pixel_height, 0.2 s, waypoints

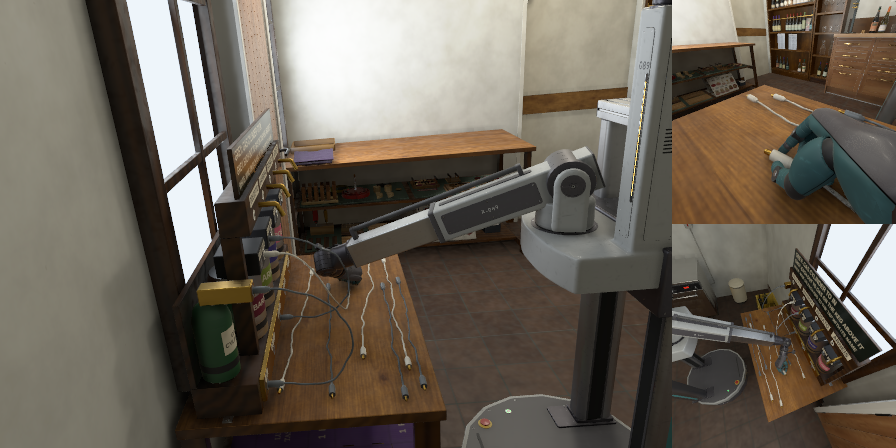R -30 787 1585, -21 78 59, 93 -4 37, 0, tips 17 37 118, 17 65 122, 7 35 83, -8 30 75, -17 31 66. Base. Camera 798, -3 34 94, 100 8 0

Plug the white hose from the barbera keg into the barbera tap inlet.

R346276021499500500500t500508497i501485496m500498496r500499496l501500496 B500500500
